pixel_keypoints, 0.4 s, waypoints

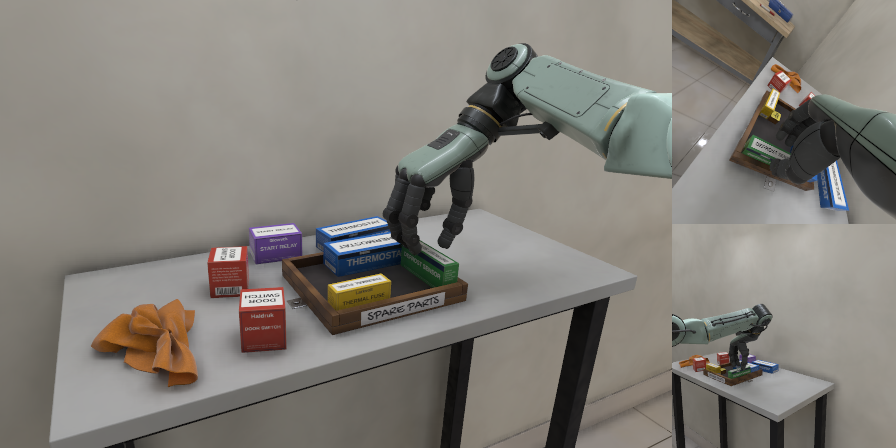R 135 21 709, -5 94 33, -95 6 -31, 34, tips 20 30 148, 31 83 150, 8 83 150, -13 48 80. Camera 339, 1 -94 -35

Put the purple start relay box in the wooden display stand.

R585355492602481486546476504t500484501i500515500m500515500r500500500
